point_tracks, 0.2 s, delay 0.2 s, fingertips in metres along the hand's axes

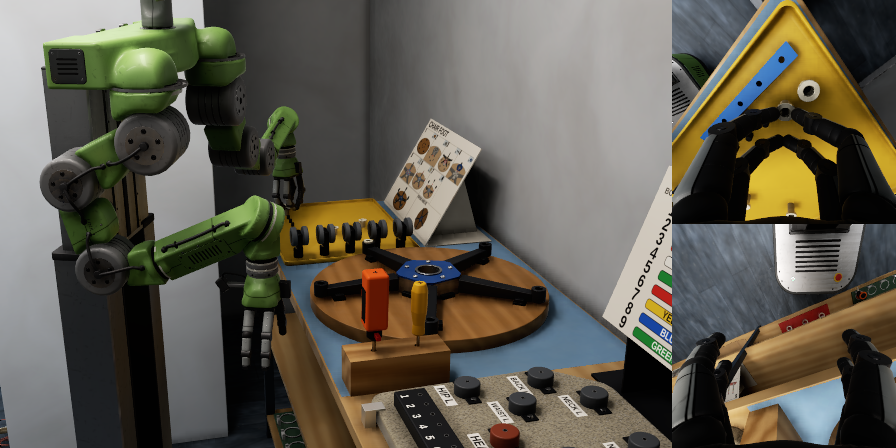R -136 233 1609, 1 95 32, 15 -31 94, 126, tips 18 -74 147, 18 74 147, -18 74 147, -18 -74 147. L -137 -56 2519, 7 96 28, 53 -27 80, 12, tips 18 15 145, 18 -13 145, -18 -6 146, -18 5 146. Base. Camera 782, -1 -95 -32
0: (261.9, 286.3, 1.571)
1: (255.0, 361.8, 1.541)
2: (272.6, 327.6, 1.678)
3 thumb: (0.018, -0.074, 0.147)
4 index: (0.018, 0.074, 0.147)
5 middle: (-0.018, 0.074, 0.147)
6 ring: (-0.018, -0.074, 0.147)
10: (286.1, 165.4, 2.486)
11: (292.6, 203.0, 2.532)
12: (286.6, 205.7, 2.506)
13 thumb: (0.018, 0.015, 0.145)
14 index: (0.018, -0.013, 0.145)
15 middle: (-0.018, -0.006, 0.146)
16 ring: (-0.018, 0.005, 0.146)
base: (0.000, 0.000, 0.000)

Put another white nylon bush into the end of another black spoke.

0: (261.9, 286.2, 1.571)
1: (254.9, 361.8, 1.541)
2: (272.6, 327.5, 1.678)
10: (286.1, 165.6, 2.486)
11: (291.6, 203.7, 2.527)
12: (287.8, 205.4, 2.511)
13 thumb: (0.018, 0.009, 0.144)
14 index: (0.018, -0.003, 0.142)
15 middle: (-0.018, 0.007, 0.141)
16 ring: (-0.018, -0.008, 0.140)
